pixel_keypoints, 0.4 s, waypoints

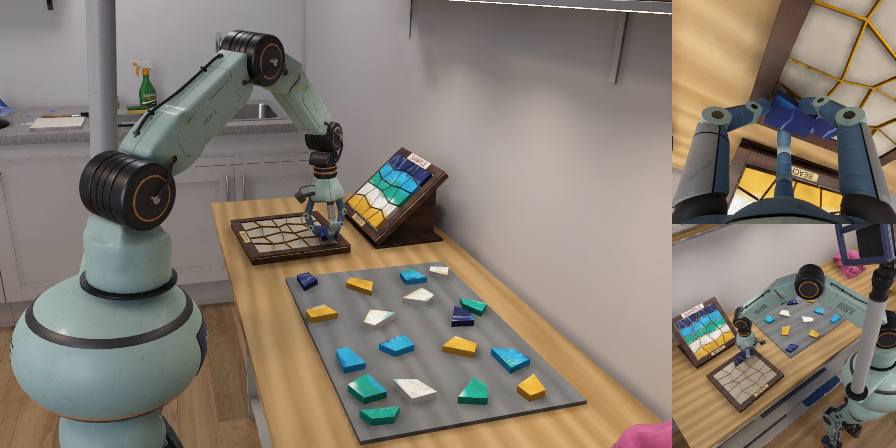R -21 19 1631, 4 94 34, -26 -32 91, 38, tips 0 -26 146, 24 14 146, -24 14 147. Base. Camera 654, 1 -93 -36

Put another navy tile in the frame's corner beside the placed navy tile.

R489450503494520505489510501i500500500m501500500 B500500500
